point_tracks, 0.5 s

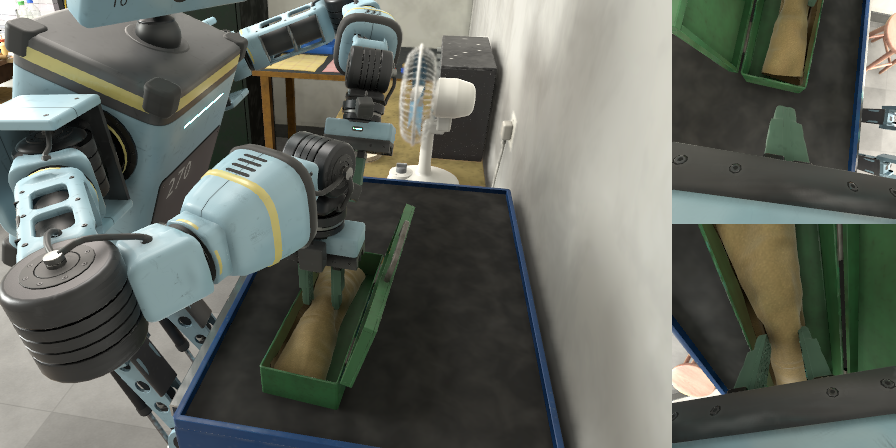R -19 104 746, 1 85 53, 96 14 -24, 32. L 26 -49 874, -13 99 5, -96 -14 23, 0. Base. Camera 545, 0 -85 -53
0: (319.2, 224.5, 0.682)
1: (304.3, 292.4, 0.752)
2: (338.7, 298.6, 0.740)
10: (360.5, 122.0, 0.867)
11: (345.0, 193.0, 0.876)
12: (356.6, 194.5, 0.871)
base: (0.000, 0.000, 0.000)

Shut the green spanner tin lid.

0: (327.3, 158.8, 0.609)
1: (320.4, 243.2, 0.677)
2: (355.9, 245.7, 0.663)
10: (360.3, 121.9, 0.867)
11: (344.7, 192.9, 0.876)
12: (356.5, 194.4, 0.871)
